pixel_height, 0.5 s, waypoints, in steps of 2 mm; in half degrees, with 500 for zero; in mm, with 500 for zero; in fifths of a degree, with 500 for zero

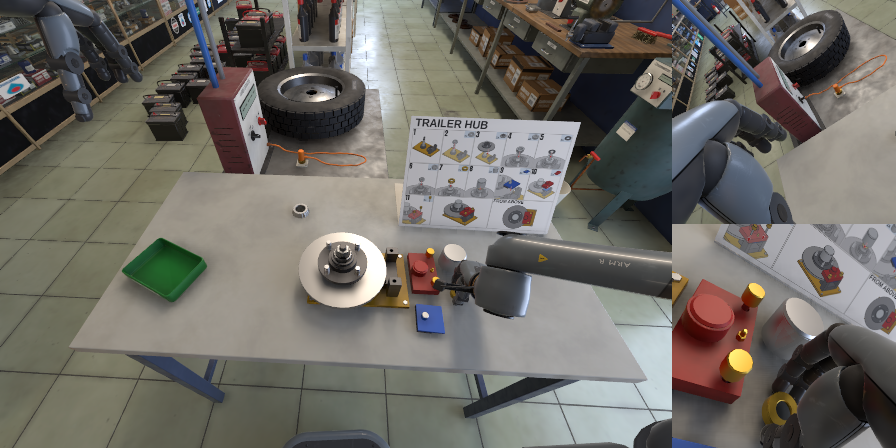R 290 605 314, -1 100 -1, 37 1 93, 28, tips 17 25 123, 26 69 124, 6 69 125, -13 42 60. L -314 165 389, 0 100 0, 4 0 -100, 96, tips 17 13 122, 29 -106 123, 6 -107 125, -18 -107 121. Head -2 49. Camera 1481, 0 75 66, 100 0 0

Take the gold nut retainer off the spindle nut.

R457290440500500500506t500497500i500503500m500503500r500500500 L105089658
